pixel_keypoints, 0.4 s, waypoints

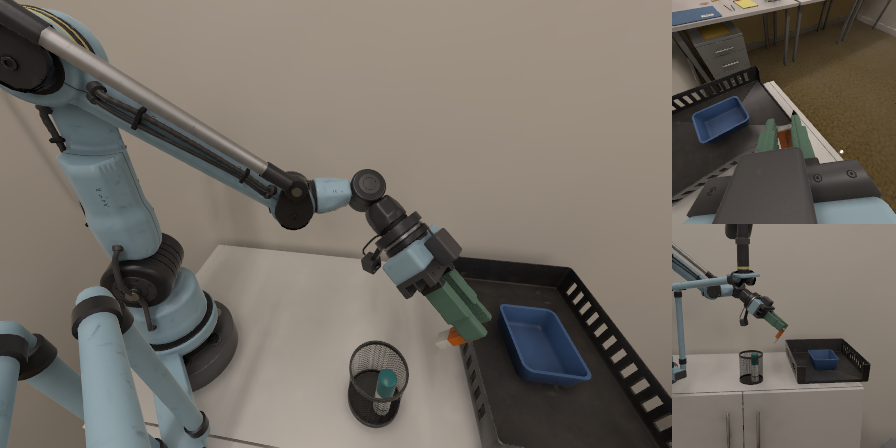R 171 121 339, 61 78 -16, -59 31 -74, 22. Camera 1282, 0 -81 -59

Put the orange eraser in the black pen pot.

R505537533563649461543671505
